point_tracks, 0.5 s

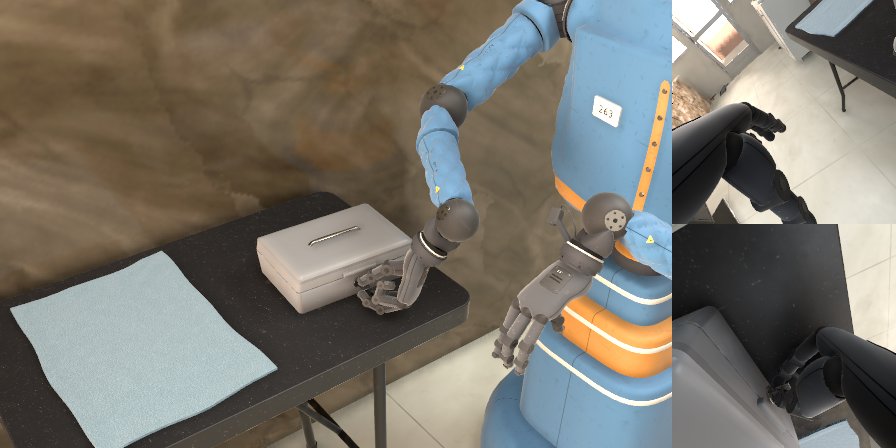R 56 111 1433, -88 9 47, 17 98 13, 2, tips 12 38 123, 24 54 124, 6 60 125, -14 43 57. L 300 178 1224, 1 84 54, 82 -31 47, 96, tips 17 13 122, 29 -106 123, 6 -107 125, -18 -107 121. Camera 895, -1 -84 -54
0: (428.5, 280.7, 1.377)
1: (365.2, 278.6, 1.432)
2: (367.3, 290.6, 1.434)
3: (0.012, 0.038, 0.123)
4: (0.024, 0.054, 0.124)
5: (0.006, 0.060, 0.125)
6: (-0.014, 0.043, 0.057)
10: (540.6, 275.8, 1.160)
11: (556.8, 324.9, 1.252)
12: (503.4, 353.7, 1.197)
13: (0.017, 0.013, 0.122)
14: (0.029, -0.106, 0.123)
15: (0.006, -0.107, 0.125)
16: (-0.018, -0.107, 0.121)

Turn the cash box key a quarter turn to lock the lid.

0: (429.4, 280.4, 1.374)
1: (365.3, 274.9, 1.429)
2: (368.8, 295.1, 1.433)
3: (0.017, 0.031, 0.124)
4: (0.025, 0.062, 0.124)
5: (0.006, 0.069, 0.124)
6: (-0.013, 0.041, 0.066)
10: (540.6, 275.6, 1.160)
11: (556.8, 324.8, 1.252)
12: (503.4, 353.6, 1.197)
